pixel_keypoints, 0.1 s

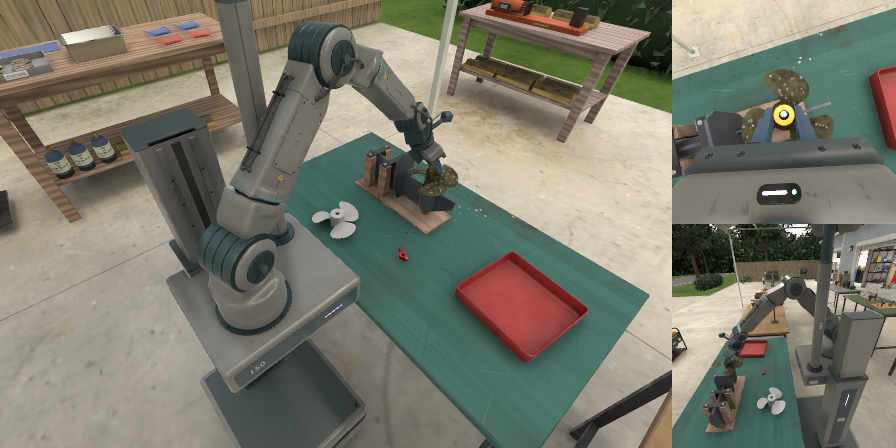R 301 -175 1040, 50 43 75, 43 63 -64, 29. Base. Camera 1590, -1 -71 -71

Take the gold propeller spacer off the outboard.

R585373493593405491601414497 B500500500
